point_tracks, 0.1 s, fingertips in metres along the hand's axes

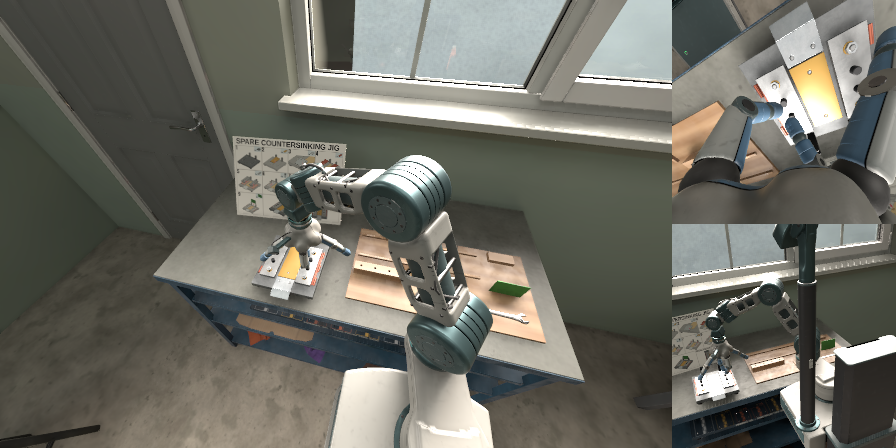R -90 103 757, 1 69 73, -7 -72 69, 11, tips 0 -15 157, 124 0 138, 0 15 157, -124 0 138. Base. Camera 729, 0 -67 -74
0: (301.2, 230.9, 0.669)
1: (305.2, 261.4, 0.746)
2: (305.3, 253.0, 0.767)
3 thumb: (0.000, -0.015, 0.157)
4 index: (0.124, 0.000, 0.138)
5 middle: (0.000, 0.015, 0.157)
6 ring: (-0.124, 0.000, 0.138)
base: (0.000, 0.000, 0.000)

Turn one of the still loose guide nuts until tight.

0: (302.6, 228.4, 0.675)
1: (308.1, 258.6, 0.753)
2: (304.8, 250.9, 0.773)
4 index: (0.123, 0.000, 0.138)
